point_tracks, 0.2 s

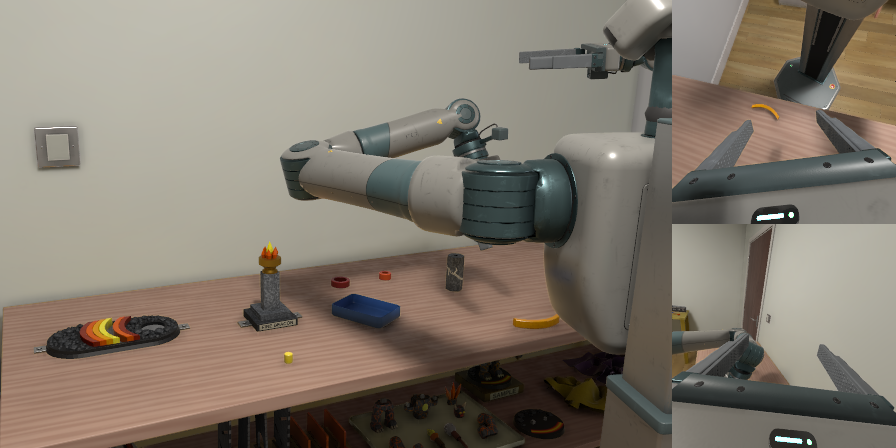R 412 -348 1397, -99 2 13, 11 -32 94, 128. L 336 27 1341, 32 95 -7, -68 17 -72, 118. Base. Camera 552, 2 -97 -25
0: (587.7, 56.2, 1.382)
1: (534.8, 62.5, 1.328)
2: (523.5, 56.3, 1.467)
10: (480.4, 181.0, 1.350)
11: (482.6, 242.9, 1.292)
12: (516.3, 230.3, 1.391)
base: (0.000, 0.000, 0.000)

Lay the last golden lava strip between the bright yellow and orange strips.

0: (587.7, 56.1, 1.382)
1: (534.9, 62.5, 1.328)
2: (523.5, 56.1, 1.467)
10: (504.9, 201.0, 1.375)
11: (496.1, 261.6, 1.321)
12: (542.9, 252.1, 1.393)
